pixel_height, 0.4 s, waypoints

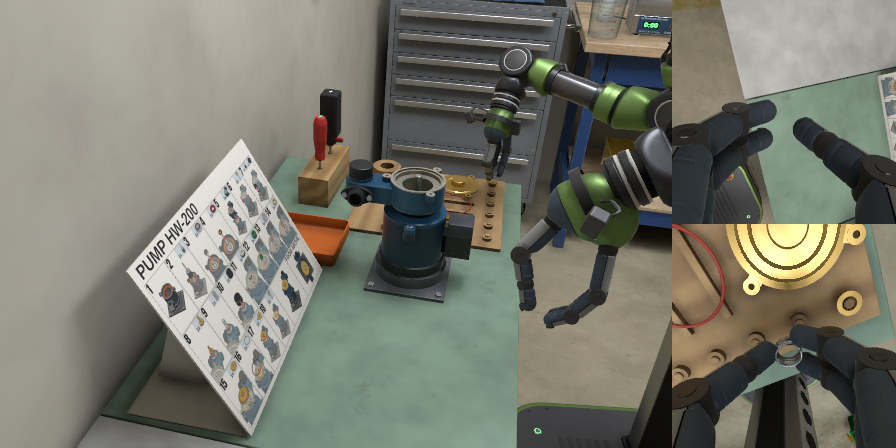R 366 671 1343, 0 100 0, 55 -1 83, 10, tips 0 -13 146, 12 13 147, -12 15 146. L 234 446 570, -36 91 -23, -83 -20 51, 13, tips 0 15 145, 12 -14 147, -12 -15 147. Base. Camera 740, 1 52 85, 100 -2 0

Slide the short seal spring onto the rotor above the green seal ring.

R469156155500500500490t500503499i500497499m500498499 L543304293500500500499t500499499i500500500m500500500 B500500500
